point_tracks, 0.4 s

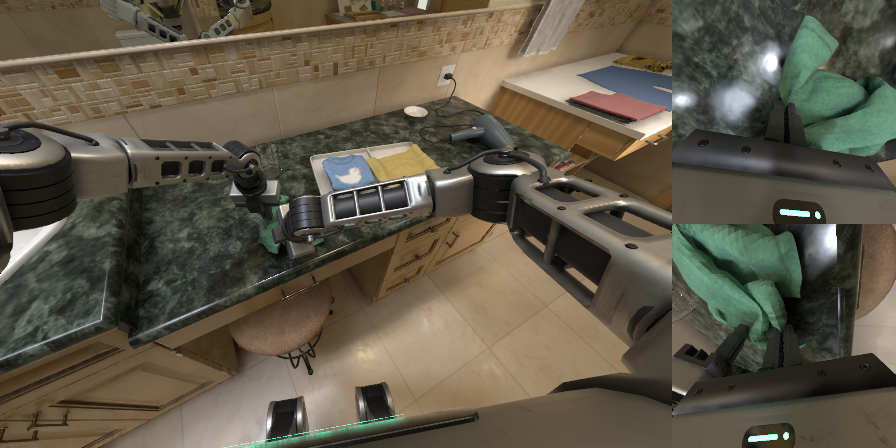R -123 38 581, -37 24 90, 30 94 -13, 3. L -193 -25 652, 1 51 86, 100 -1 0, 4. Base. Head -8 50. Camera 519, 0 -64 -77
0: (296.2, 227.2, 0.473)
1: (284.5, 233.6, 0.583)
2: (287.0, 242.4, 0.580)
10: (253.0, 186.6, 0.549)
11: (270.6, 213.9, 0.652)
12: (262.1, 214.0, 0.652)
base: (0.000, 0.000, 0.000)
head: (-0.139, 0.873)

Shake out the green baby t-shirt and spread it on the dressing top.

0: (296.9, 214.7, 0.454)
1: (285.3, 225.3, 0.563)
2: (287.5, 233.6, 0.559)
10: (246.7, 176.3, 0.521)
11: (265.4, 206.0, 0.625)
12: (258.0, 206.6, 0.624)
base: (0.000, 0.000, 0.001)
head: (-0.140, 0.875)
